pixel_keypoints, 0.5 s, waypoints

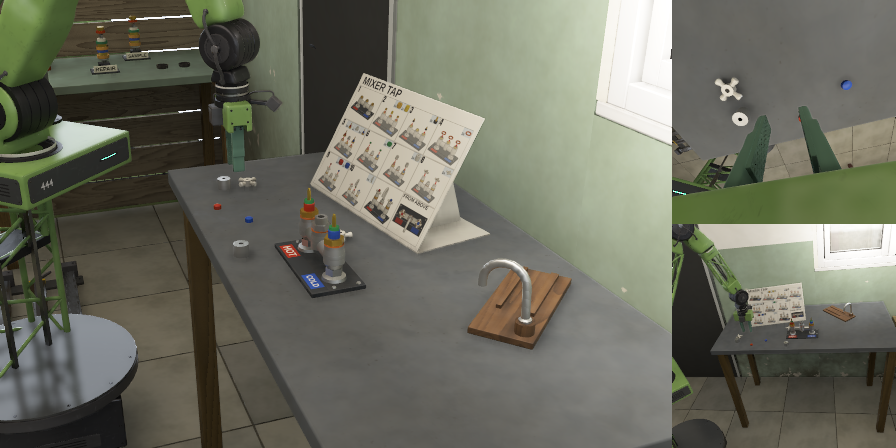R -197 -112 1613, 0 92 39, 33 37 -87, 37. Base. Camera 616, 0 -92 -40

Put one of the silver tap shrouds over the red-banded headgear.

R385332548384410546390422548 B500500500
